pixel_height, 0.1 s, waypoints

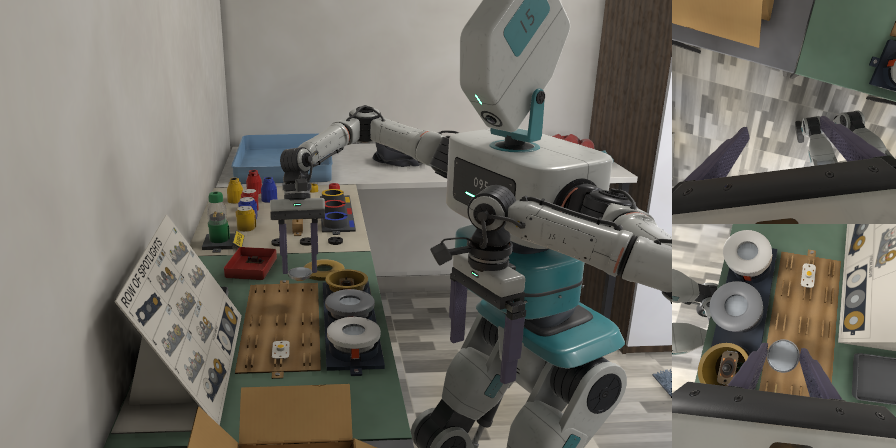R -96 676 1481, 2 93 -37, -100 1 -4, 58. L 235 609 982, 0 100 0, -43 0 90, 128. Base. Camera 778, 0 36 93, 100 1 0

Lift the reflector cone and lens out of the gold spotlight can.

R298290042500500502495 L480352169 B500500500
